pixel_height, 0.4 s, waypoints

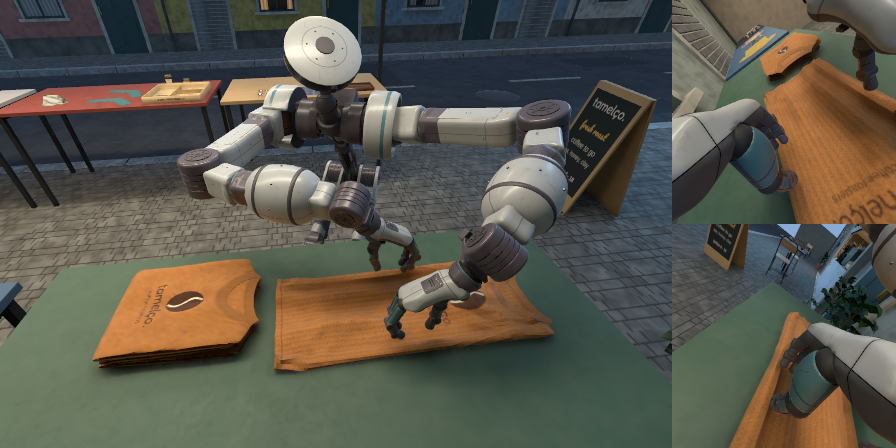R 138 623 648, 1 100 1, 99 -1 12, 51, tips 22 23 153, 30 94 154, 6 94 155. L 166 621 448, 0 100 0, 99 0 13, 51, tips 21 -22 153, 30 -94 155, 6 -94 155. Base. Camera 690, -1 60 80, 100 2 0

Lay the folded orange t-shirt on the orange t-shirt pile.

R388272033499499500501t500500500i500500500m500500500 L412332033500500500501t500500500i500500500
